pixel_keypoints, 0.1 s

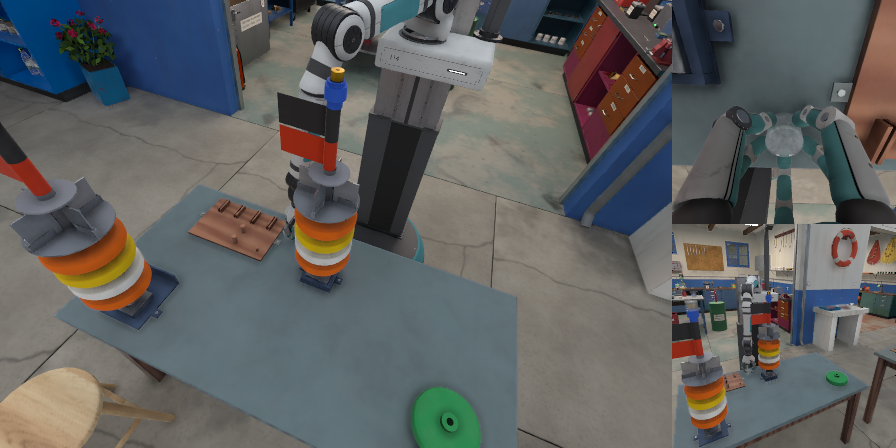R -131 35 1148, -8 67 74, -28 -73 63, 40, tips 0 -28 147, 28 -9 147, 16 23 148, -16 23 148, -26 -9 147. Base. Camera 913, 8 -67 -74

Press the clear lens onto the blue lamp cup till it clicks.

R464478500465519505463507496t500513494i482506491m488483490r511484490l518506491 B500500500
